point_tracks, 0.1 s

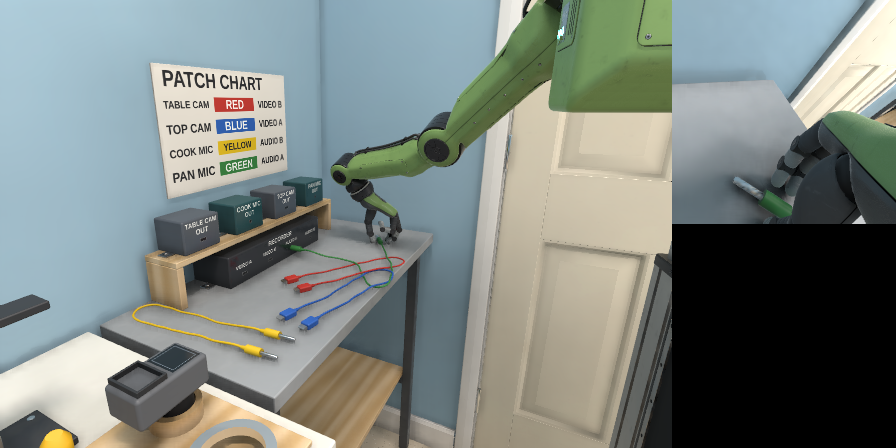R 125 40 1101, -3 95 30, 100 1 8, 27, tips 15 26 124, 24 68 125, 7 68 125, -10 40 66. Base. Camera 1174, -1 -96 -29
0: (382.5, 195.5, 1.065)
1: (371.3, 237.4, 1.099)
2: (387.9, 237.5, 1.103)
3: (0.015, 0.026, 0.124)
4: (0.024, 0.068, 0.125)
5: (0.007, 0.068, 0.125)
6: (-0.010, 0.040, 0.066)
base: (0.000, 0.000, 0.000)

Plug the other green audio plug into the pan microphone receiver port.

0: (382.4, 196.5, 1.066)
1: (372.1, 238.4, 1.100)
2: (386.8, 238.4, 1.103)
3: (0.015, 0.031, 0.124)
4: (0.024, 0.064, 0.125)
5: (0.007, 0.063, 0.125)
